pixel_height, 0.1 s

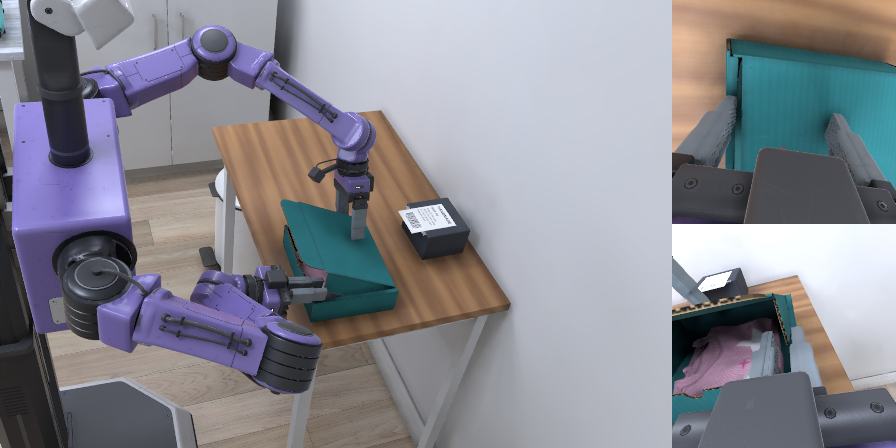R 101 1063 965, 95 13 29, 29 3 -96, 16. L 168 1063 1166, 9 95 -29, 29 -31 -91, 90. Base. Camera 1151, 9 67 73, 99 -13 0

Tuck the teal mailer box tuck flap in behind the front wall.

R309287090500500501500 L349224084500500500501 B500500500
